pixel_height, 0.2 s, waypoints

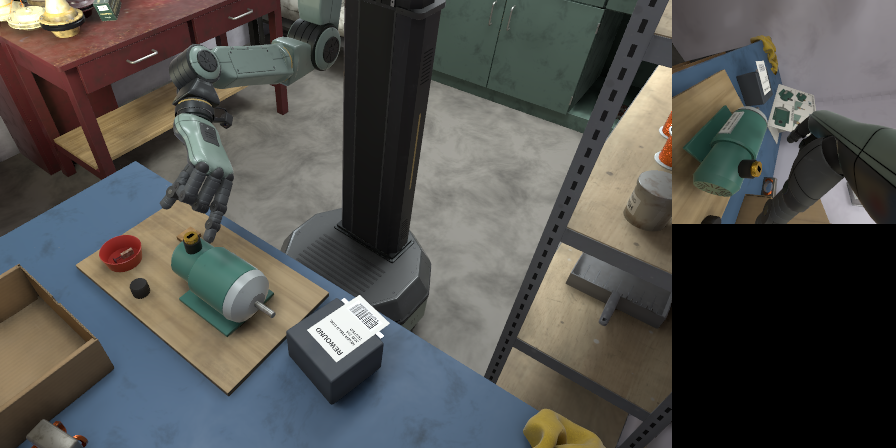R -250 588 622, -43 72 -55, 69 -13 -71, 83, tips 19 -13 147, 20 126 148, 8 53 89, -13 48 80. Base. Camera 771, 0 70 72, 100 0 0

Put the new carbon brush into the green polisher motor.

R187215182500500500501t500499500i499499500m500500500r500500499 B499500500
